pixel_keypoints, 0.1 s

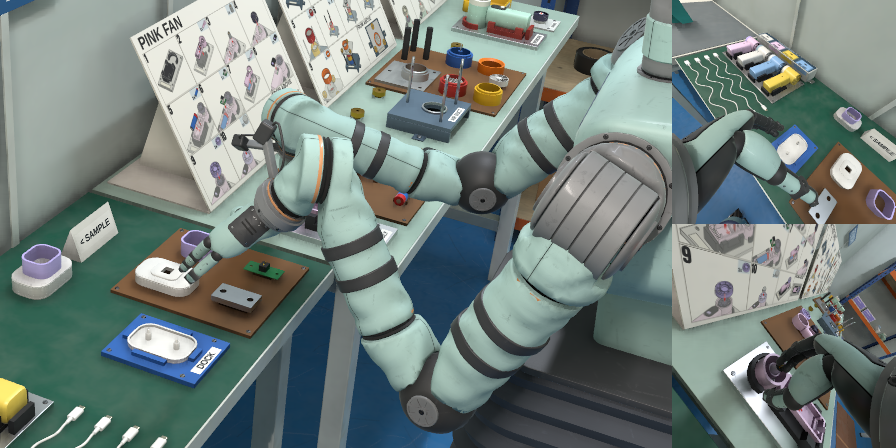R -69 -47 1756, -10 85 51, 21 -49 85, 36, tips 13 15 104, 20 64 106, 5 63 106. L -146 25 1377, -32 19 93, 68 -63 36, 81, tips 13 10 103, 18 -89 104, 3 -90 105. Base. Camera 897, 10 -86 -50

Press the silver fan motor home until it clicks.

R462336496451453494461427497t500500500i500501500m500502501 L403500501409489500350567500 B500500500
